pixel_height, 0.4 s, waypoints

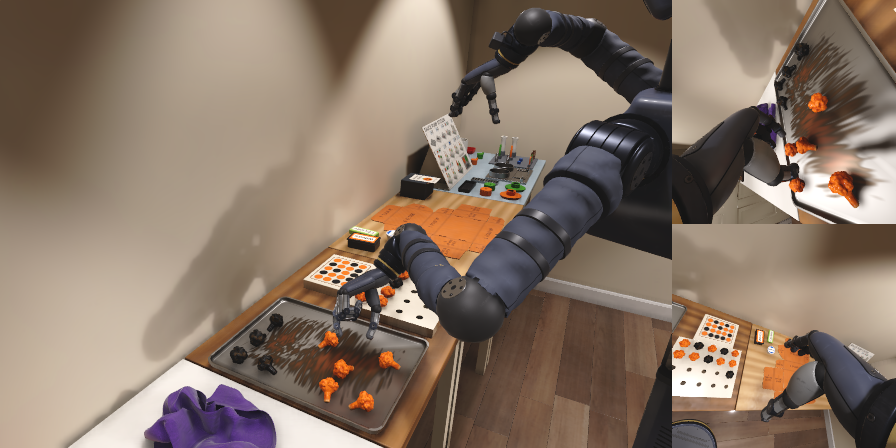R 330 197 1118, 0 100 0, -66 0 75, 96, tips 15 -12 123, 21 106 124, 4 106 125, -13 107 122, -28 104 102. L 41 583 793, -7 84 -53, 99 0 -14, 30, tips 15 -16 124, 15 -78 126, 6 -43 74, -10 -40 66, -22 -40 59. Base. Camera 673, 0 40 92, 100 -1 0

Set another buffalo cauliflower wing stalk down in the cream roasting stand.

R473114476 L329369058486503503501t500500500i500500500m500500500r500500500l500500500 B500500500
